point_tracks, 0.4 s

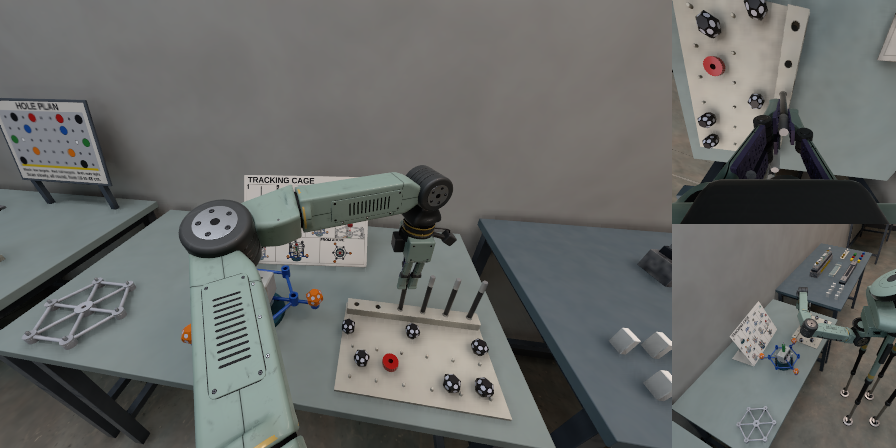R 171 136 604, 0 83 56, -2 -56 83, 9. Base. Camera 581, 0 -83 -55
0: (413.9, 239.6, 0.537)
1: (406.8, 283.3, 0.591)
2: (403.7, 274.4, 0.616)
base: (0.000, 0.000, 0.000)

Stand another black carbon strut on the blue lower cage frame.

0: (414.4, 237.4, 0.533)
1: (406.7, 280.1, 0.592)
2: (404.5, 274.0, 0.609)
